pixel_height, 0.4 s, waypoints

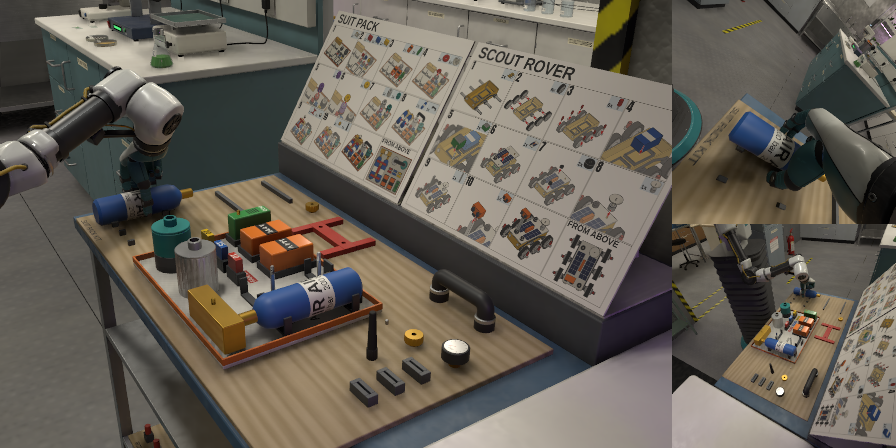R -366 518 1233, 0 100 0, -54 0 84, 62, tips 15 8 125, 24 86 126, 7 85 125, -10 40 66, -21 39 60. Base. Camera 535, 0 42 91, 100 0 0

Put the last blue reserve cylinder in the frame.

R139201018500500500487t500507500i500493500m500491500l500500500 B500500500
